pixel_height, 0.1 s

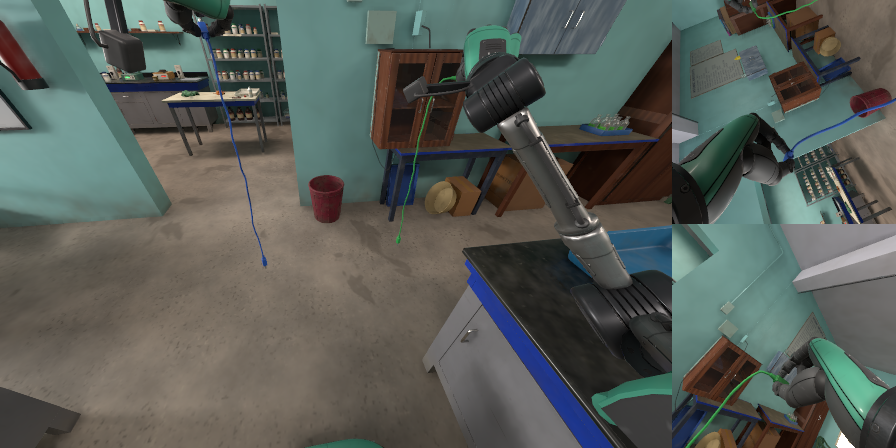R 249 53 522, 28 47 84, 9 -88 46, 0, tips 17 36 124, 17 57 125, 7 45 63, -11 43 56, -22 42 51. L -207 -13 466, -44 34 83, -88 0 -47, 1, tips 15 -35 124, 16 -58 125, 7 -45 64, -10 -42 57, -22 -42 52. Base. Head -8 38. Camera 558, 0 63 77, 100 0 0

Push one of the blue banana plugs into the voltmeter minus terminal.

R462075506500500500501t501516494i502485494m500500500r500500500l501499501 L203028572500500500499t501493498i501507498m500500499r500500500l501500500 B505501500
